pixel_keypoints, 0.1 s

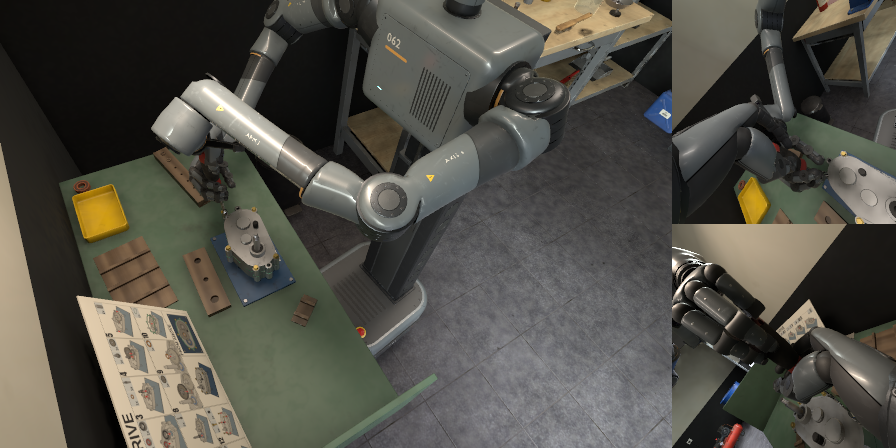R -249 -86 911, 76 58 -30, -64 59 -49, 5, tips 17 36 123, 25 58 125, 6 57 124, -14 58 121. L -262 -132 874, -10 56 82, 7 83 -56, 15, tips 18 -32 123, 25 -61 124, 6 -65 124, -13 -40 59. Base. Camera 1807, 10 -57 -82

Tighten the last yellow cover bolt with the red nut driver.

R355400500393438498386445502t500501500i500499500m500500500r500500500 L370345500378416502380401498t499501500i500499501m500503499r500500499 B500500500
